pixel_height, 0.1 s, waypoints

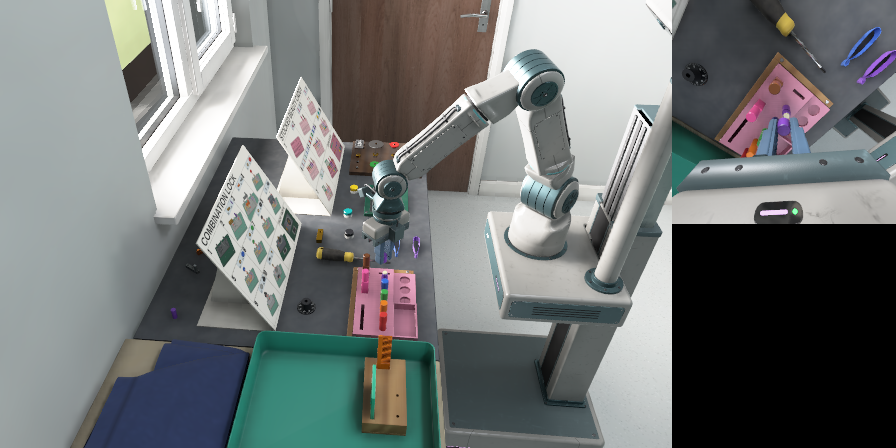R 115 884 1010, -1 100 0, 77 1 64, 17. Base. Camera 1005, 0 61 79, 100 0 0

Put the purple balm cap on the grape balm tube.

R385261103500500500483 B500500500
